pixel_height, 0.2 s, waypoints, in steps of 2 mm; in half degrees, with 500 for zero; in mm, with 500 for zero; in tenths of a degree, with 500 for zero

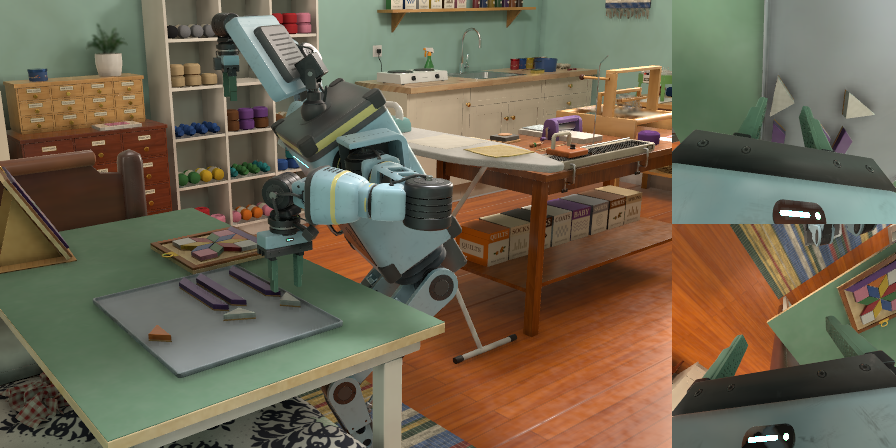R -328 259 2296, 0 100 0, 29 0 -96, 110. L -117 580 1516, 0 100 0, -86 0 -51, 46. Base. Camera 1455, 0 28 96, 100 1 0

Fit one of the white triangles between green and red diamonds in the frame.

L285283437500500500500 B500500500
